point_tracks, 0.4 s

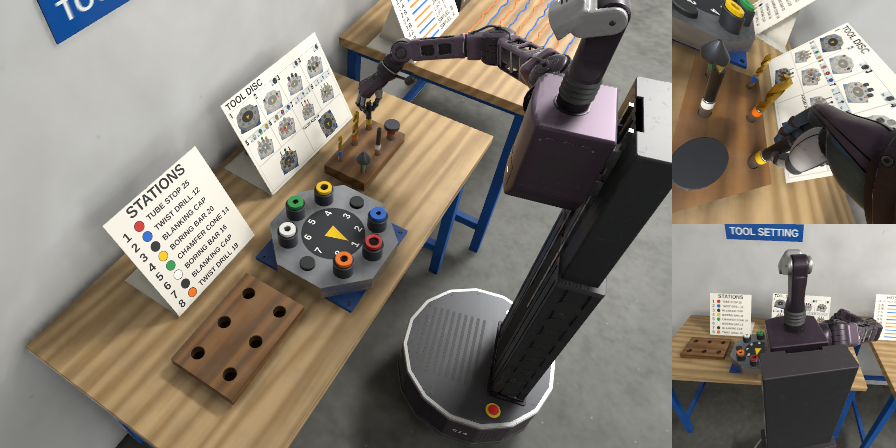R 103 -352 1668, 0 61 79, -94 26 -20, 9, tips 13 30 104, 20 52 105, 5 51 105, -8 34 53, -18 33 48. Base. Camera 1997, 1 -61 -79
0: (370.8, 75.4, 1.573)
1: (373.1, 106.8, 1.671)
2: (364.1, 108.8, 1.665)
3: (0.013, 0.030, 0.104)
4: (0.020, 0.052, 0.105)
5: (0.005, 0.051, 0.105)
6: (-0.008, 0.034, 0.053)
7: (-0.018, 0.033, 0.048)
base: (0.000, 0.000, 0.000)

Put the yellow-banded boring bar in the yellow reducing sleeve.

0: (371.8, 61.5, 1.536)
1: (372.5, 94.8, 1.633)
2: (366.3, 96.2, 1.629)
3: (0.014, 0.044, 0.099)
4: (0.019, 0.043, 0.102)
5: (0.004, 0.042, 0.101)
6: (-0.008, 0.034, 0.051)
7: (-0.018, 0.033, 0.046)
